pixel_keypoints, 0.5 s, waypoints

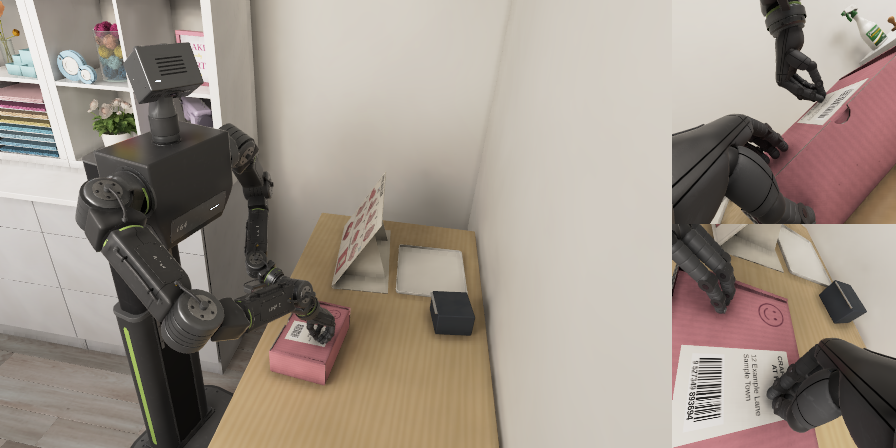R -52 305 1258, -14 89 43, 83 -13 55, 0, tips 11 36 101, 20 41 105, 3 41 105, -11 42 102, -23 44 91. L -102 258 1387, 46 87 15, -71 26 66, 60, tips 12 -3 105, 18 -76 105, 4 -76 105, -10 -76 102, -23 -77 91. Base. Camera 979, 3 -87 -50

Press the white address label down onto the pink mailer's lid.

R464609510456664509462661509t500501500i499499500m501500500r501500500l500500500 L446576500457630498473624502t500499500i500501500m499500500r500500500l500500500 B500500500
